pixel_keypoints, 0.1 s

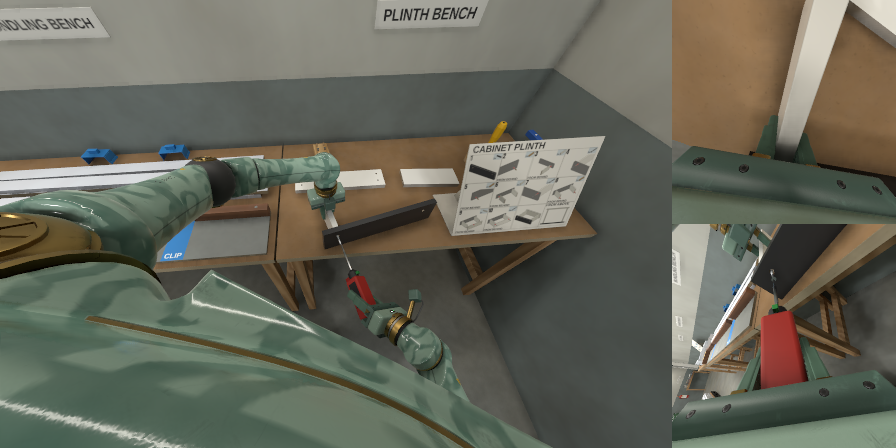R 62 193 612, -60 -34 72, 72 16 67, 42. L -30 -33 781, 0 57 82, 94 -27 19, 18. Base. Head 25 55. Camera 667, 0 -57 -82

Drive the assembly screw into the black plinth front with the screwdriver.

R556645502515603507526602496 L489449499494483497487485501 B500500500
